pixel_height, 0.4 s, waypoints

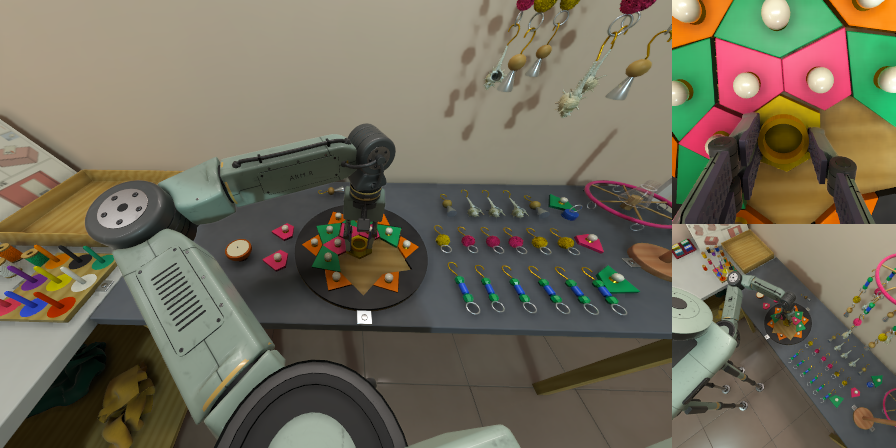R 60 429 373, 0 100 0, 99 0 -11, 40. Base. Head -13 45. Camera 462, 0 70 71, 100 0 0

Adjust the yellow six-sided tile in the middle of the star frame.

R360240033500500500511 B500500500
